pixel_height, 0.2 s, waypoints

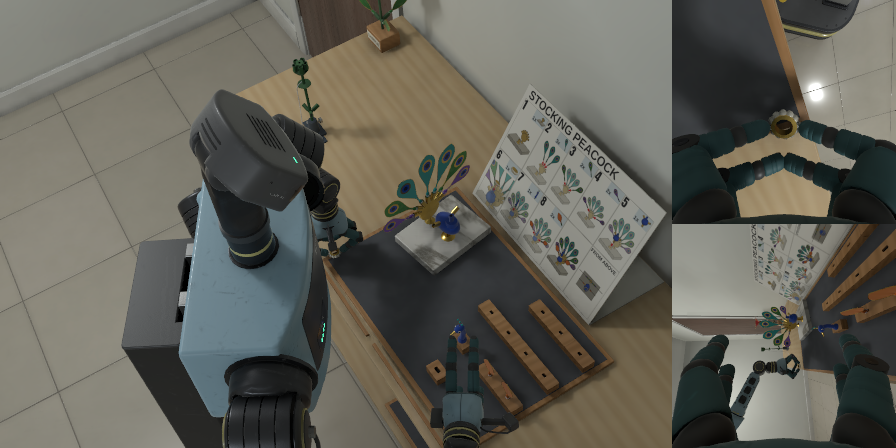R 31 1454 790, 13 20 97, 4 98 -21, 112, tips 19 -66 131, 19 66 131, -19 66 131, -19 -66 131. L -229 1642 1213, 1 100 0, -99 1 -16, 24, tips 19 20 108, 19 -20 109, -19 -6 108, -19 6 108. Base. Camera 1669, -11 78 61, 99 14 0

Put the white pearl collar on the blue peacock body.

R465368216500500500500i500500500m500500500r500500500 L331232077500498500485t500498499i500504498m500502499r500498499 B500500500
